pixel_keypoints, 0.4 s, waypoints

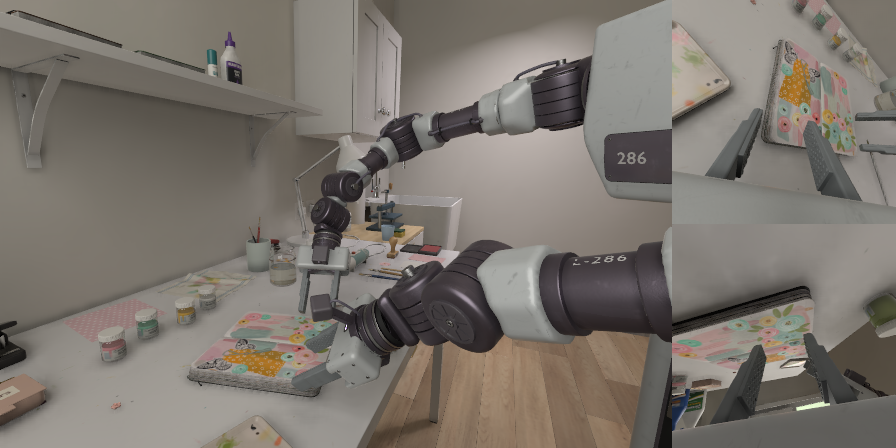R -39 178 654, -12 87 -48, 98 3 -19, 50. L -45 209 484, -67 53 51, 24 -50 83, 54. Camera 339, 0 -98 -18

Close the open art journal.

R488567506463647505496652506 L525680525478689523462753527
